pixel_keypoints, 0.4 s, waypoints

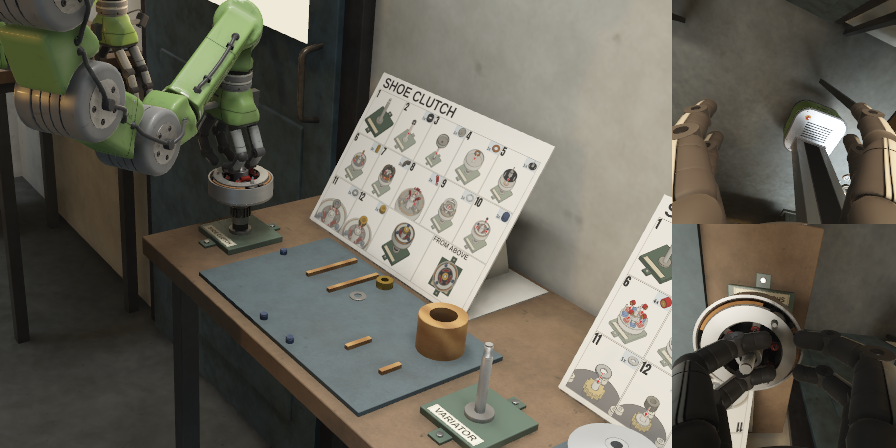R -188 -100 1670, -11 88 47, -69 -41 60, 18, tips 19 -18 130, 18 16 131, -18 16 131, -18 -16 131. L -434 -267 1885, -6 90 43, 82 29 -50, 126, tips 18 74 147, 18 -74 147, -18 -74 147, -18 74 147. Base. Camera 762, 5 -90 -43

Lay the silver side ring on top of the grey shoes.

R396317500400420499384406501t500498500i500503500m500503500r500497500 L277207500 B500500500
